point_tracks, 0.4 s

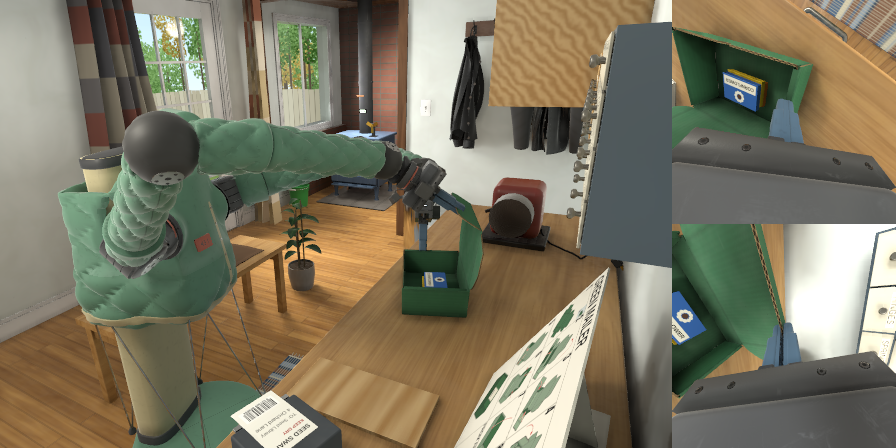R 286 -37 1032, 85 53 3, 51 -78 -37, 2. L 244 62 1235, -4 99 -9, 17 10 98, 0. Base. Camera 570, -4 -94 -34
0: (414.3, 179.8, 1.028)
1: (454.4, 211.1, 1.036)
2: (460.2, 203.6, 1.028)
10: (422.7, 202.8, 1.247)
11: (421.9, 245.4, 1.245)
12: (422.0, 245.1, 1.226)
base: (0.000, 0.000, 0.000)

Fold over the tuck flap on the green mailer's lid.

0: (407.2, 207.9, 1.055)
1: (456.4, 223.1, 1.046)
2: (459.4, 210.4, 1.034)
10: (422.9, 206.5, 1.249)
11: (421.5, 249.0, 1.250)
12: (421.7, 248.8, 1.230)
